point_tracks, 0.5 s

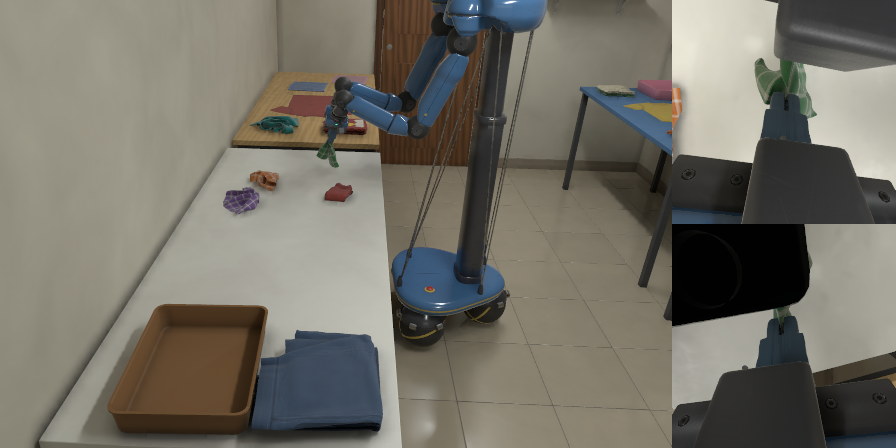R -24 -401 2535, -25 88 40, -97 -21 -14, 3. L -21 -370 2462, -24 61 76, 97 20 14, 2. Base. Camera 950, 2 -89 -45
0: (336.2, 107.6, 2.486)
1: (332.0, 134.0, 2.537)
2: (327.1, 132.8, 2.533)
10: (336.8, 117.4, 2.371)
11: (332.6, 138.6, 2.464)
12: (327.8, 137.5, 2.461)
base: (0.000, 0.000, 0.000)

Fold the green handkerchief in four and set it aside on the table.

0: (336.5, 107.7, 2.483)
1: (332.1, 134.1, 2.534)
2: (327.2, 132.8, 2.532)
10: (335.6, 118.0, 2.367)
11: (331.8, 139.1, 2.460)
12: (326.7, 137.8, 2.458)
